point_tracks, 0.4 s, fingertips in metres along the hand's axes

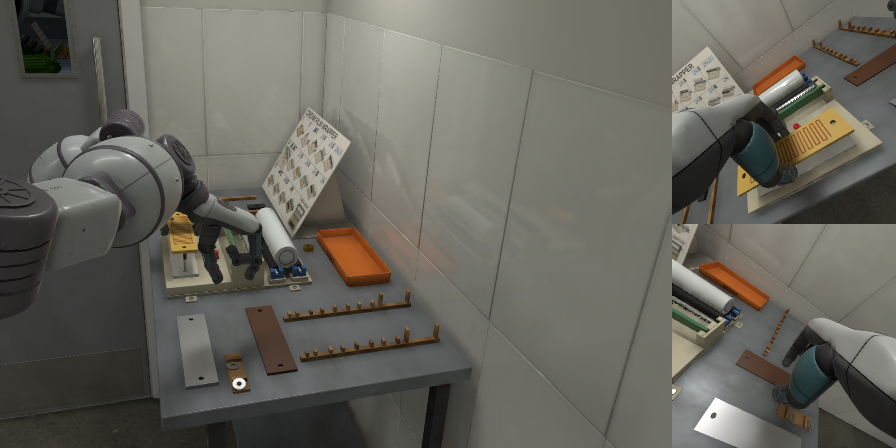R -192 91 1133, -4 92 39, 95 -8 29, 23, tips 21 28 153, 22 88 155, 9 54 93. L -362 7 1409, -6 92 38, -96 5 -28, 50, tips 22 -22 153, 34 -92 155, 10 -92 154. Base. Camera 1476, 5 -92 -39
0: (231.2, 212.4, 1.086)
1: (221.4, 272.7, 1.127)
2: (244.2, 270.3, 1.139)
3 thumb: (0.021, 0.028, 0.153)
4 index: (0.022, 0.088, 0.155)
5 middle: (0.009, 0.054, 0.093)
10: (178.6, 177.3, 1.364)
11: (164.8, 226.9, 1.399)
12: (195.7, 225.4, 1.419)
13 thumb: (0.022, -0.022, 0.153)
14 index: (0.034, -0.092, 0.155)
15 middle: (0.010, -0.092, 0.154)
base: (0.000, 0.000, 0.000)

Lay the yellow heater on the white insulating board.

0: (231.2, 212.3, 1.086)
1: (221.2, 272.7, 1.127)
2: (244.3, 270.3, 1.139)
4 index: (0.022, 0.087, 0.155)
5 middle: (0.009, 0.055, 0.092)
10: (179.4, 178.6, 1.365)
11: (168.8, 228.0, 1.403)
12: (193.3, 226.8, 1.418)
13 thumb: (0.023, -0.048, 0.148)
14 index: (0.032, -0.080, 0.152)
15 middle: (0.009, -0.078, 0.150)
